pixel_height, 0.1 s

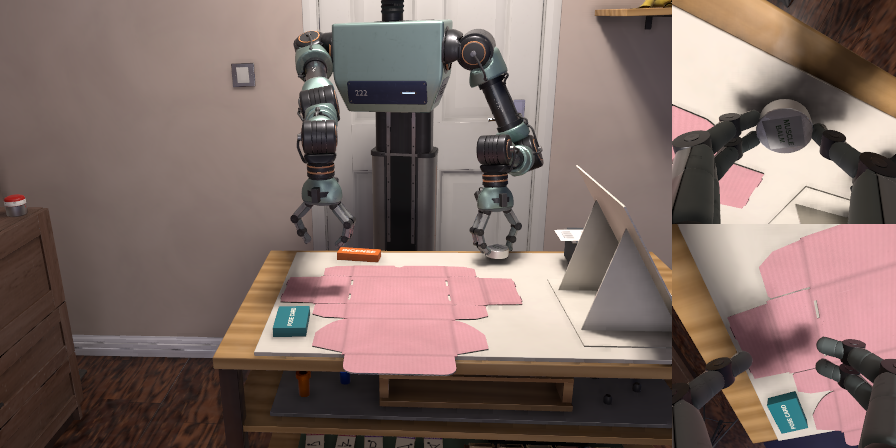R -43 475 1306, 0 100 0, 95 0 -31, 59, tips 0 -39 138, 12 38 138, -12 38 138. L 372 545 1426, 3 99 -15, 96 2 29, 48, tips 0 34 145, 12 -30 146, -12 -30 146. Base. Camera 592, -1 32 95, 100 3 0

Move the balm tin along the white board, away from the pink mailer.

R323240117500500500499t500500500i500500500m500500500 L505236068500491500485t500489498i500508498m500508498
